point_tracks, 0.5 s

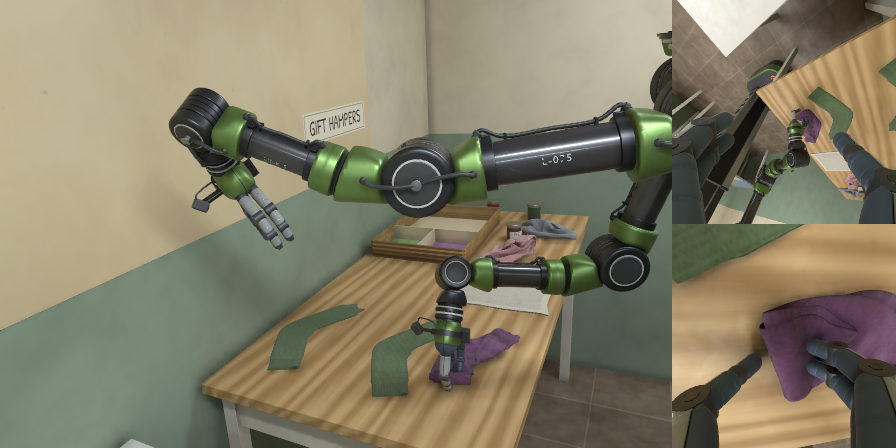R 260 341 1201, 14 90 42, 41 -44 80, 44, tips 0 -31 145, 12 31 147, -12 30 147. L -111 19 936, 54 81 23, -34 -4 94, 100, tips 0 59 145, 12 -58 147, -12 -58 147. Base. Camera 1500, -8 -95 -29
0: (447.3, 331.0, 1.152)
1: (446.9, 384.0, 1.176)
2: (453.5, 365.0, 1.227)
3: (0.000, -0.031, 0.145)
4: (0.012, 0.031, 0.147)
5: (-0.012, 0.030, 0.147)
10: (231.9, 176.9, 0.909)
11: (264.5, 231.9, 0.992)
12: (280.0, 235.7, 0.880)
13: (0.000, 0.059, 0.145)
14: (0.012, -0.058, 0.147)
15: (-0.012, -0.058, 0.147)
base: (0.000, 0.000, 0.000)

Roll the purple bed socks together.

0: (447.0, 331.4, 1.154)
1: (448.5, 380.0, 1.191)
2: (453.2, 365.5, 1.227)
3: (0.000, -0.021, 0.145)
4: (0.012, 0.021, 0.147)
5: (-0.012, 0.021, 0.147)
10: (231.9, 176.9, 0.909)
11: (264.5, 231.8, 0.993)
12: (280.1, 235.6, 0.880)
